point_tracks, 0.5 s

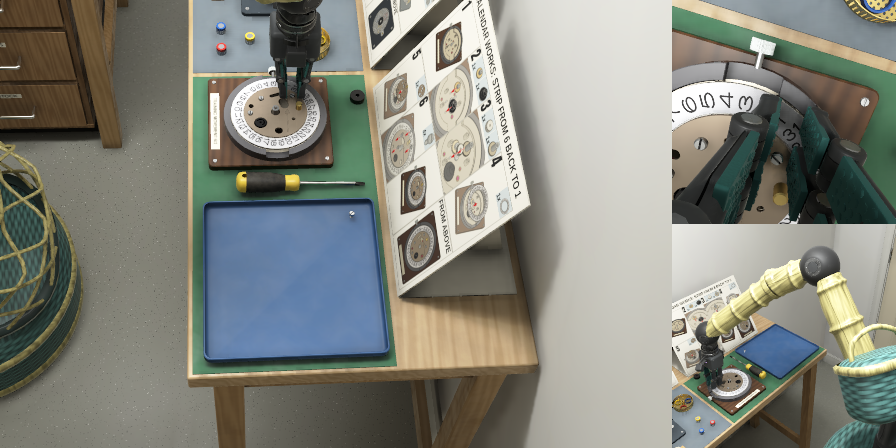R -75 -246 1725, -8 51 86, 99 -1 10, 17. Camera 1396, 7 -53 -85
0: (294.2, 32.8, 1.622)
1: (280.2, 79.8, 1.723)
2: (301.8, 79.8, 1.726)

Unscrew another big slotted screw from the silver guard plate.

0: (298.1, 35.1, 1.626)
1: (290.3, 80.3, 1.730)
2: (300.9, 84.2, 1.727)
